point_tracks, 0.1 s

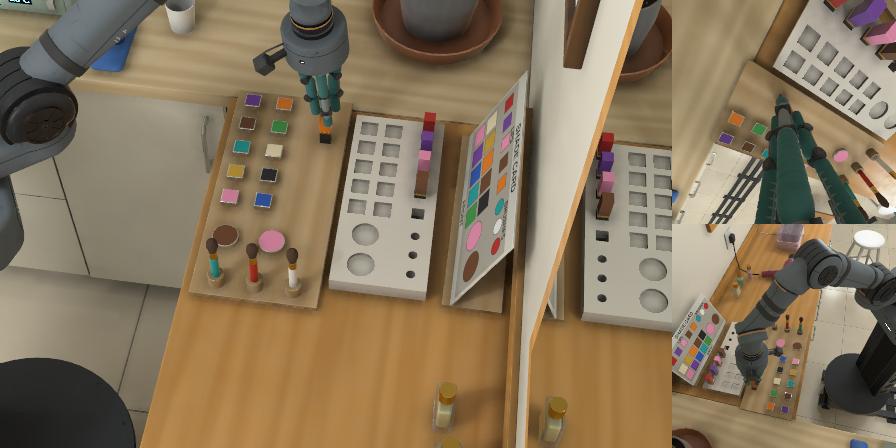R -16 -187 1835, 9 56 82, 92 27 -28, 22. Base. Camera 1477, 1 -58 -82
0: (317.5, 59.3, 1.736)
1: (313.2, 105.9, 1.841)
2: (336.8, 112.2, 1.829)
base: (0.000, 0.000, 0.000)

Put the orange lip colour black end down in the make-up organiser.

0: (323.6, 58.3, 1.716)
1: (320.9, 105.6, 1.821)
2: (341.6, 111.1, 1.810)
base: (0.000, 0.000, -0.001)
